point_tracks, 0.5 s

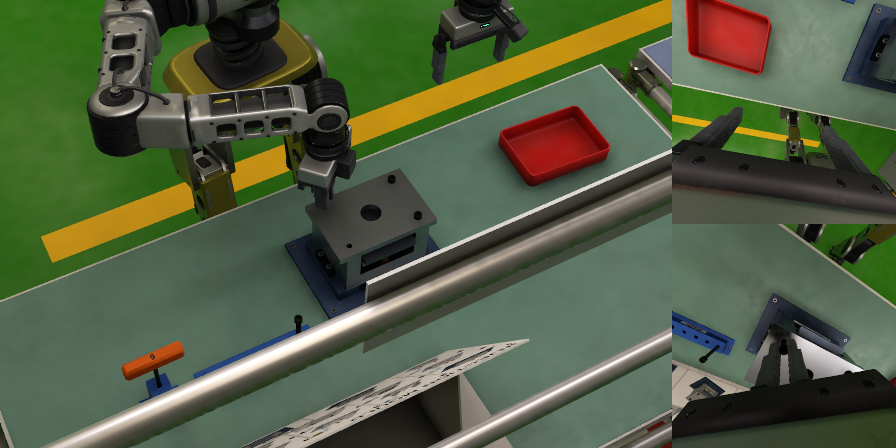R -18 -43 1652, -2 61 79, 34 -74 58, 12. L 224 -269 1766, -2 61 80, -89 36 -29, 110. Base. Camera 2374, 2 -60 -80
0: (324.2, 145.4, 1.557)
1: (319.8, 203.4, 1.643)
2: (326.8, 188.7, 1.661)
10: (476.9, 8.6, 1.670)
11: (434.6, 75.4, 1.747)
12: (500.2, 51.5, 1.785)
base: (0.000, 0.000, 0.000)

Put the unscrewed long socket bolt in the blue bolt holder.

0: (324.8, 125.1, 1.520)
1: (317.3, 178.8, 1.614)
2: (330.0, 176.7, 1.617)
10: (476.9, 8.4, 1.671)
11: (434.6, 75.2, 1.747)
12: (500.2, 51.2, 1.785)
